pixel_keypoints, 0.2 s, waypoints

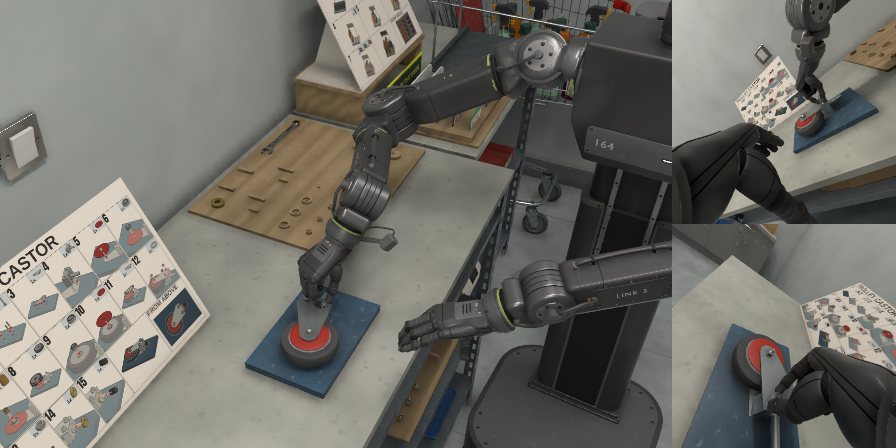R -24 133 1248, 0 79 61, -82 35 -46, 2, tips 15 28 105, 15 48 106, 5 38 59, -8 34 54, -18 35 47. L 152 189 1104, -29 74 61, 95 30 9, 81, tips 13 10 103, 18 -89 104, 3 -90 105, -11 -90 102, -24 -88 86. Base. Camera 938, 0 -79 -61

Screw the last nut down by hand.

R485533500492607501479616499t501498499i498504500m500500500r500500500l500500500 L627602500 B500500500
